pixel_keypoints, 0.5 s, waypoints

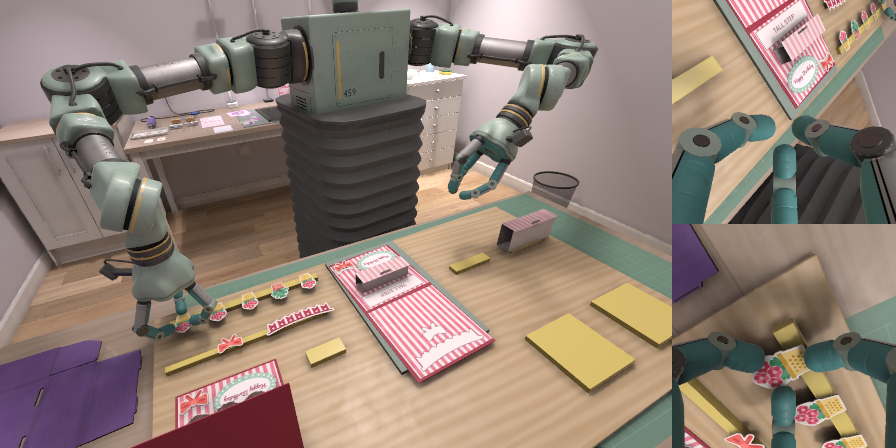R -267 173 581, 6 85 53, 57 -46 68, 30, tips 0 -23 132, 21 12 132, -19 11 132. L 245 -72 663, -60 79 14, -68 -41 -61, 16, tips 0 16 146, 14 -8 147, -14 -8 147. Base. Camera 459, -6 -85 -53

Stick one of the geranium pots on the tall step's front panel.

R363505508383604498398578499t500501500i498499499m501500499 L660371501615438498625452503t500500500i500500500m500500500 B500500500
